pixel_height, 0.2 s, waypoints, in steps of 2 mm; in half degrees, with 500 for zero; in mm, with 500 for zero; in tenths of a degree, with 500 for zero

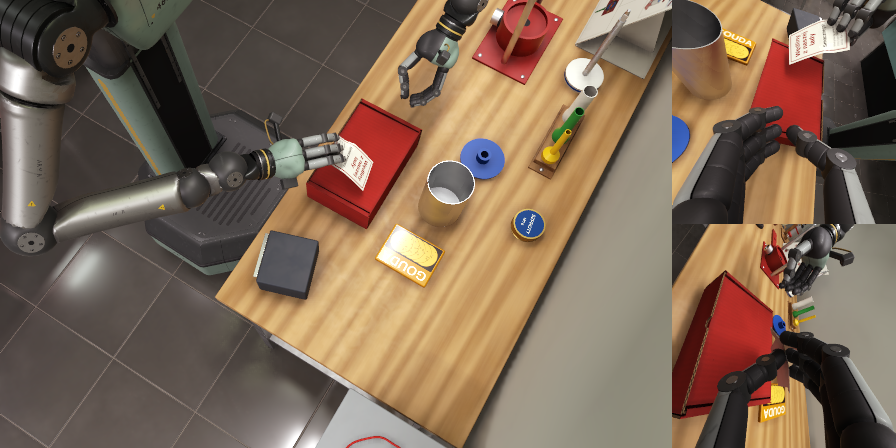R 7 1186 571, 87 33 36, 43 -88 -22, 0, tips 0 -6 144, 23 5 145, 0 7 147, -23 10 145. L 176 1210 715, -45 68 -58, -88 -26 39, 4, tips 0 12 145, 23 -10 146, 0 -10 147, -23 -11 146. Base. Camera 2142, 1 95 33, 100 -1 0

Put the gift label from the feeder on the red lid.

R347133478497509504500t500506497i500499499m500492496r500499500 L410094466500500500501t500501500i500500500m500500500r500500500 B500500500
